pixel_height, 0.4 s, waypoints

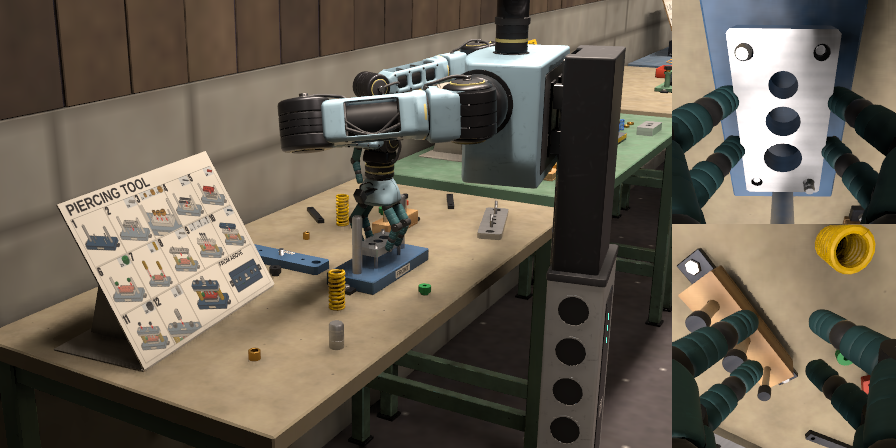R 79 545 2083, 0 100 0, -44 0 90, 30, tips 19 -23 131, 19 23 131, -19 23 131, -19 -23 131. L 84 593 1772, 0 100 -1, -84 0 54, 49, tips 19 32 130, 19 -33 131, -19 -33 131, -19 32 131. Base. Camera 665, 0 30 95, 100 1 0

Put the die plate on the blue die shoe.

R370178120500500500501t500500500i500500500m500500500r500500500 L378251045500500500502t500502500i500498500m500498500r500502500 B500500500
